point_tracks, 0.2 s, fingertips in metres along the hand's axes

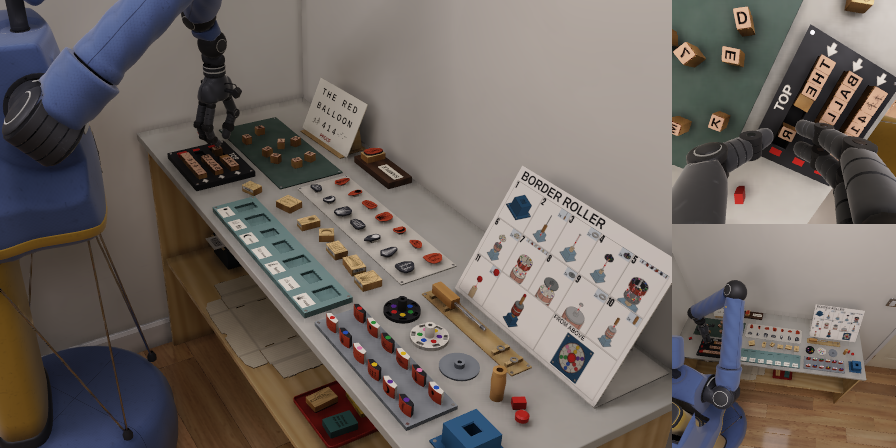R -324 -246 2335, 0 87 50, -60 40 -69, 27, tips 0 -26 176, 15 24 178, -15 24 178. Base. Camera 1065, 0 -85 -52
0: (215.3, 93.7, 2.275)
1: (224.4, 131.7, 2.352)
2: (212.5, 137.2, 2.319)
3 thumb: (0.000, -0.026, 0.176)
4 index: (0.015, 0.024, 0.178)
5 middle: (-0.015, 0.024, 0.178)
base: (0.000, 0.000, 0.000)

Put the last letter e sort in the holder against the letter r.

0: (229.3, 91.8, 2.276)
1: (239.0, 130.0, 2.350)
2: (225.4, 135.0, 2.321)
4 index: (0.015, 0.025, 0.178)
5 middle: (-0.015, 0.025, 0.177)
